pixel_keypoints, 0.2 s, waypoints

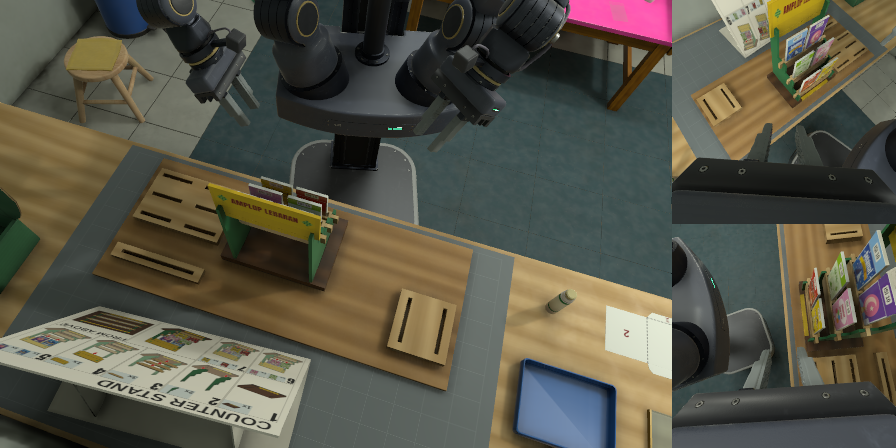R -168 -211 858, 41 56 72, -31 83 -47, 35. L 156 -147 771, -52 63 57, -50 -77 39, 31. Base. Camera 874, 5 -48 -88

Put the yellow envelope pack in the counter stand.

done
